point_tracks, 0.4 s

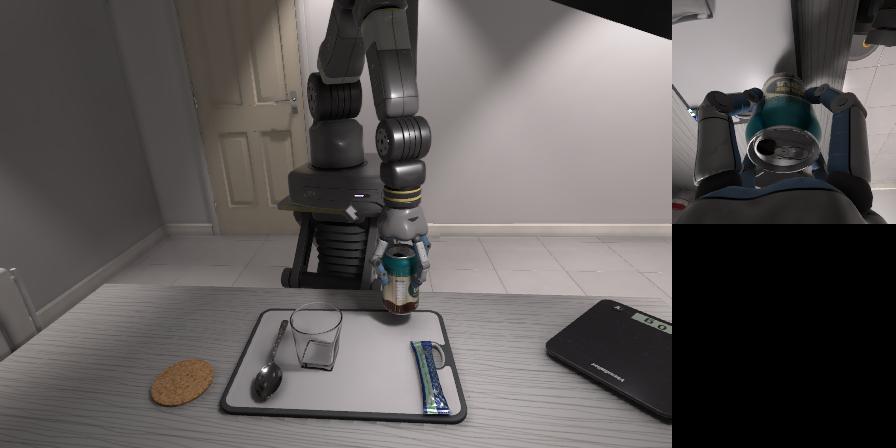R 114 84 641, 6 93 37, 86 -24 45, 58, tips 0 -37 123, 37 0 123, 0 34 123, -34 0 123. Camera 440, -6 -92 -38
0: (401.1, 206.2, 0.596)
1: (382.7, 277.9, 0.623)
2: (417.8, 264.6, 0.658)
3: (0.000, -0.037, 0.123)
4: (0.037, 0.000, 0.123)
5: (0.000, 0.034, 0.123)
6: (-0.034, 0.000, 0.123)

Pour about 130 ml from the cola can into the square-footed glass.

0: (394.1, 187.4, 0.567)
1: (375.9, 260.0, 0.605)
2: (411.6, 253.7, 0.618)
3: (0.000, -0.015, 0.116)
4: (0.006, 0.000, 0.110)
5: (0.000, 0.006, 0.112)
6: (-0.006, 0.000, 0.111)
